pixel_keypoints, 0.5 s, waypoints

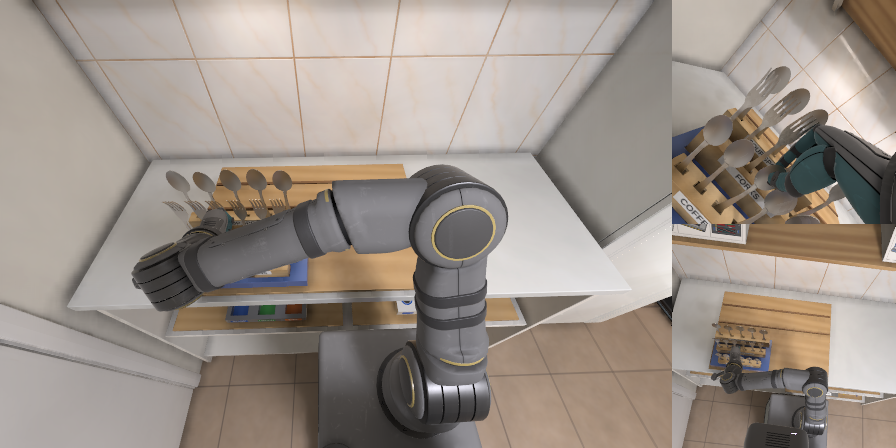R -213 25 520, -2 34 94, -7 -94 34, 0, tips 13 30 104, 14 45 106, 5 37 59. Base. Head -2 53. Camera 596, 0 -60 -80

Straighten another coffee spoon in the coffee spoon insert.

R355495476387528488388513485t500502499i500498499m500500500 B500500500
